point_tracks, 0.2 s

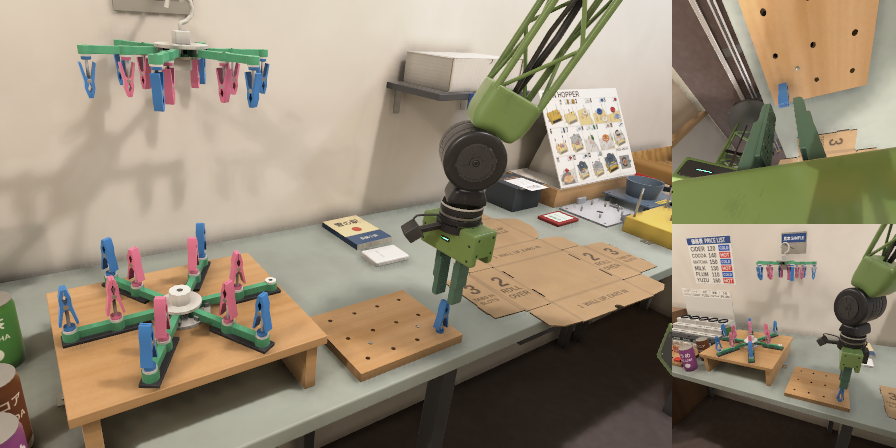R 180 122 801, -6 92 39, -53 -36 76, 25. Base. Camera 497, 7 -92 -40
0: (456.5, 230.6, 0.754)
1: (454.5, 304.1, 0.784)
2: (435.3, 290.9, 0.818)
base: (0.000, 0.000, 0.000)

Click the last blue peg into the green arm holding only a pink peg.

0: (455.1, 238.2, 0.759)
1: (453.2, 310.9, 0.789)
2: (434.1, 297.6, 0.823)
